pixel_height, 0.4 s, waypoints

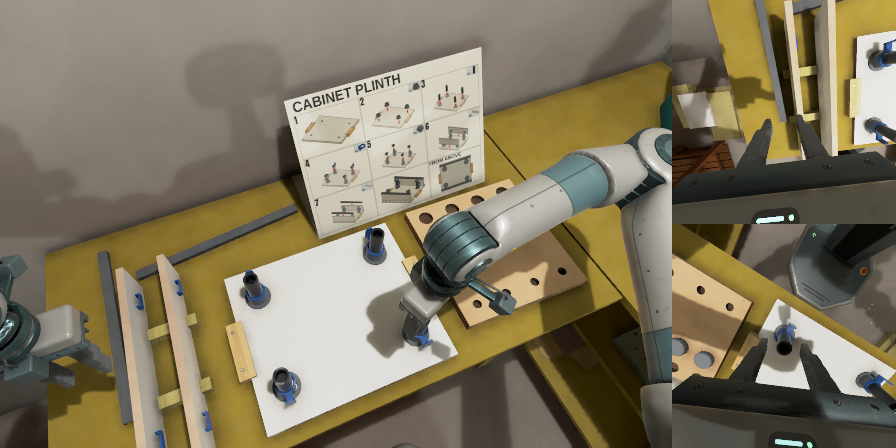R 149 709 256, 0 100 1, -72 0 -69, 60. L -394 649 150, 0 100 0, 93 0 38, 44. Base. Camera 817, -1 84 54, 100 1 0

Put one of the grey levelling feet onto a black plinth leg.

R424313124500458500500 L085370168 B500500500
